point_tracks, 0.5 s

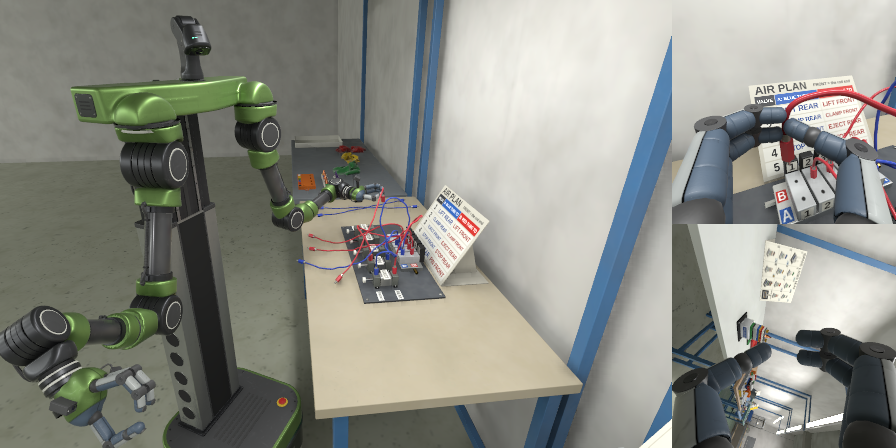R -299 305 603, 96 24 -13, 23 -97 -4, 24, tips 0 -21 130, 12 20 130, -12 20 131. L 213 -141 1678, 98 -4 -20, -15 54 -83, 0, tips 0 8 129, 12 -6 131, -12 -8 131. Base. Camera 804, 0 -91 -40
0: (79.8, 393.6, 0.619)
1: (143.1, 429.2, 0.604)
2: (148.9, 402.9, 0.602)
3: (0.000, -0.021, 0.130)
4: (0.012, 0.020, 0.130)
5: (-0.012, 0.020, 0.131)
10: (356.3, 192.7, 1.703)
11: (383.2, 192.2, 1.670)
12: (383.4, 190.0, 1.686)
13: (0.000, 0.008, 0.129)
14: (0.012, -0.006, 0.131)
15: (-0.012, -0.008, 0.131)
base: (0.000, 0.000, 0.000)

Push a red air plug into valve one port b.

0: (80.2, 393.6, 0.619)
1: (143.4, 429.3, 0.604)
2: (149.3, 402.8, 0.602)
3: (0.000, -0.022, 0.129)
5: (-0.012, 0.020, 0.130)
10: (373.8, 210.4, 1.724)
11: (400.5, 213.1, 1.691)
12: (400.8, 210.8, 1.708)
13: (0.000, 0.002, 0.125)
14: (0.012, -0.001, 0.128)
15: (-0.012, -0.001, 0.127)
